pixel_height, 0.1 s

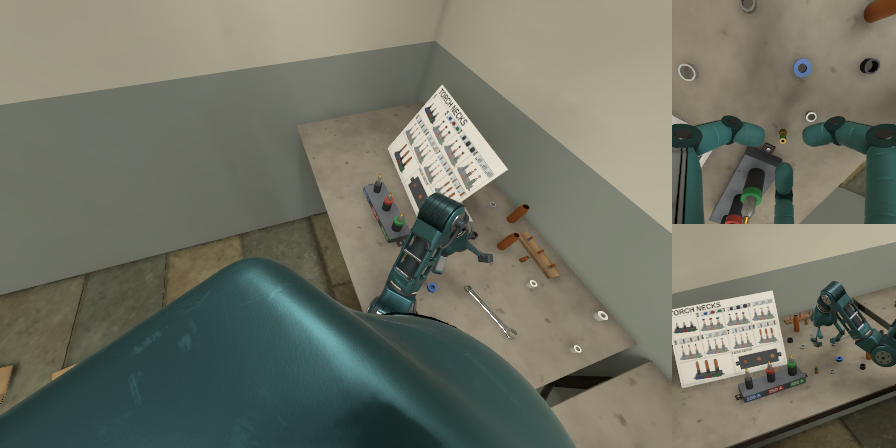R 265 598 272, -1 100 1, -96 -1 -28, 40, tips 0 -29 136, 25 14 137, -25 14 136. Base. Camera 709, 0 85 53, 100 0 0

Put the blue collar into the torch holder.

R436271082499502499500t500500500i500500500m501500500 B500500500
